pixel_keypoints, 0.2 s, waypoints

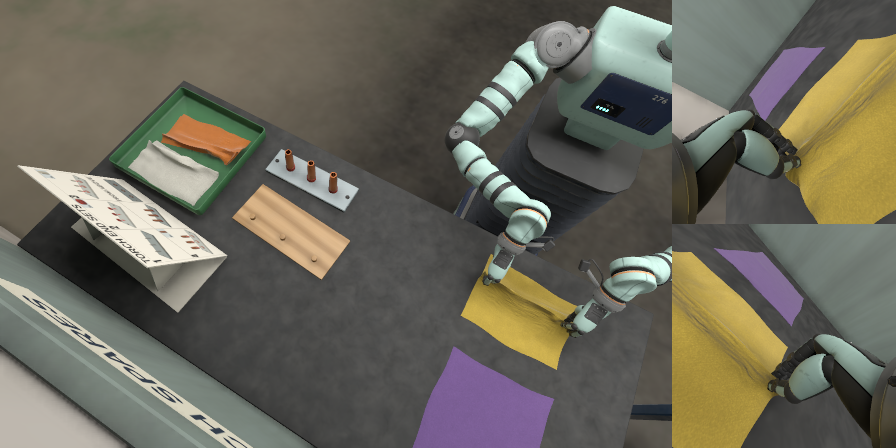R 400 144 1026, -3 44 90, -56 73 -38, 0, tips 14 28 104, 18 39 104, 6 39 104. L 577 255 978, -3 43 90, 56 -74 37, 0, tips 14 -28 104, 18 -40 105, 3 -37 105. Base. Camera 1028, 2 -42 -91

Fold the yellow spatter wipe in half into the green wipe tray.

R670554493653575494650583494t502526489i497483491m498493496 L760633492731644493728654493t502473488i496518490m502508495 B500500500
